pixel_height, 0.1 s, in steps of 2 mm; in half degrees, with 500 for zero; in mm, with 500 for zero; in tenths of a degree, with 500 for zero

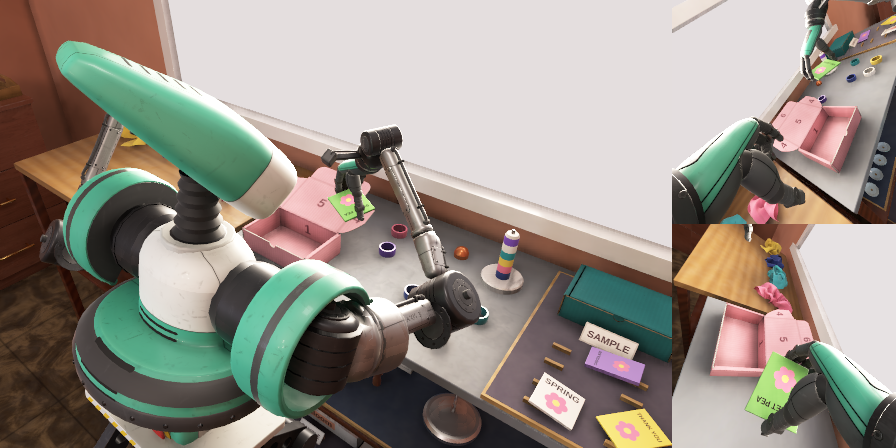R 35 591 959, 0 100 -1, -39 1 92, 89, tips 14 -9 124, 21 97 125, 4 94 125, -13 95 122, -28 93 108. L -308 547 1068, 25 96 8, -93 26 -27, 55, tips 15 1 125, 15 -94 126, 6 -44 75, -10 -40 66, -22 -39 59. Base. Camera 1590, 0 56 83, 100 0 0

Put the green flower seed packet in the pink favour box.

R326199493501478500485t501510502i500492501m500499501r500499500l500501500 L206162521500500500500t500499500i500500500m500500500l500500500 B500500500
